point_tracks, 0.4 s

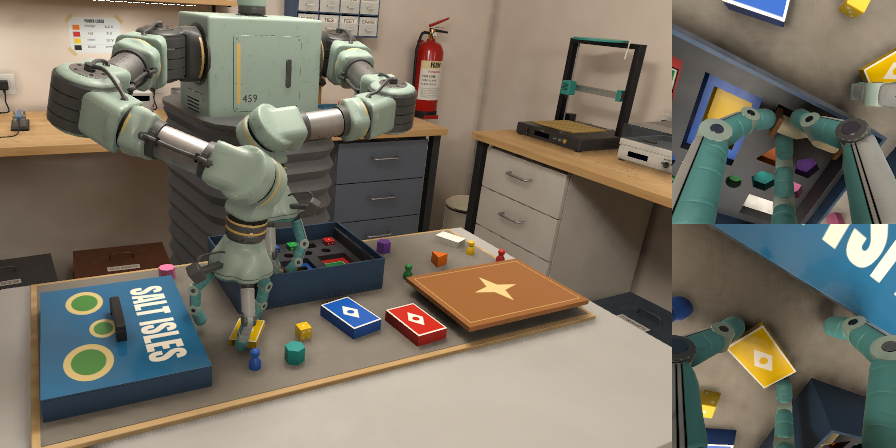R -159 154 893, -18 91 36, -41 -40 82, 82, tips 0 -48 147, 42 24 147, -42 25 147. L -99 80 1006, 8 98 20, -11 21 -97, 18, tips 0 16 147, 15 -9 146, -15 -8 146. Base. Camera 501, 6 -93 -36
0: (241.5, 252.8, 0.850)
1: (240.7, 341.2, 0.851)
2: (223.5, 305.3, 0.935)
3: (0.000, -0.048, 0.147)
4: (0.042, 0.024, 0.147)
5: (-0.042, 0.025, 0.147)
10: (271.2, 201.0, 0.982)
11: (275.9, 272.1, 0.988)
12: (280.4, 265.8, 1.024)
13: (0.000, 0.016, 0.147)
14: (0.015, -0.009, 0.146)
15: (-0.015, -0.008, 0.146)
base: (0.000, 0.000, 0.000)

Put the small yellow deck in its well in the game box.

0: (241.2, 253.5, 0.850)
1: (240.5, 342.0, 0.851)
2: (223.3, 305.9, 0.935)
3: (0.000, -0.049, 0.147)
5: (-0.043, 0.025, 0.147)
10: (270.3, 203.8, 0.984)
11: (276.0, 273.4, 0.997)
12: (278.7, 269.7, 1.019)
13: (0.000, 0.013, 0.145)
14: (0.012, -0.008, 0.145)
15: (-0.010, -0.005, 0.143)
